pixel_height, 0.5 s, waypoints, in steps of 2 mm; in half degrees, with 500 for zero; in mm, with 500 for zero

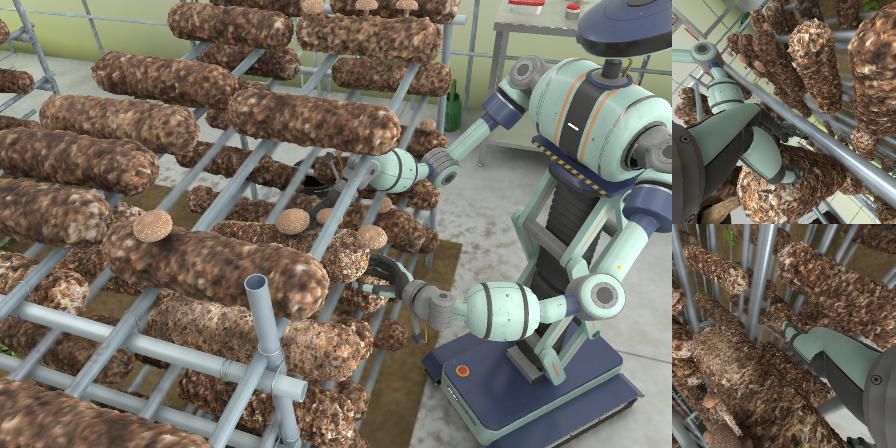R -130 930 1008, -55 -5 -83, -29 95 14, 0, tips 56 103 75, 21 109 123, 4 100 125, -13 94 121. L -2 946 871, -97 -8 24, -20 -32 -92, 46, tips 22 -17 125, 21 -74 125, 4 -82 126, -12 -87 122. Camera 2036, -4 67 74, 100 6 0

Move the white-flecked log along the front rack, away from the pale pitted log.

R287247548495501502500i500500499m500501500r500500500 L357273546500500500501t493501500i500498501m500505499r500500499
